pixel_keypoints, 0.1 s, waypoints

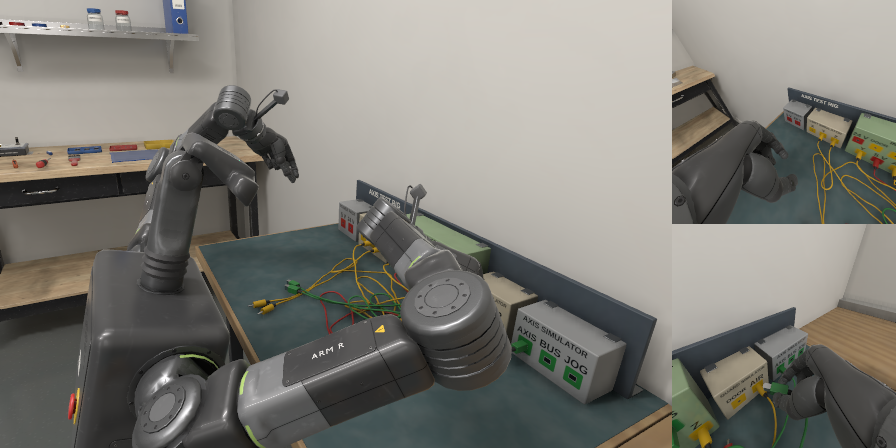R 246 124 815, 38 62 69, 81 14 -57, 2, tips 14 35 124, 16 60 126, 6 45 62, -10 43 56, -22 42 51. L -104 -120 1048, 45 85 26, -12 34 -93, 14, tips 15 -26 125, 15 -67 125, 6 -43 74, -10 -40 66, -21 -39 60. Base. Camera 531, 2 -94 -35

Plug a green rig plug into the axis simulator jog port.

R614541503622593501630596505t500512496i502487496m500500500r500500500l501499501 L433359503454429500458423507t500500500i500499500m500500500l500500499
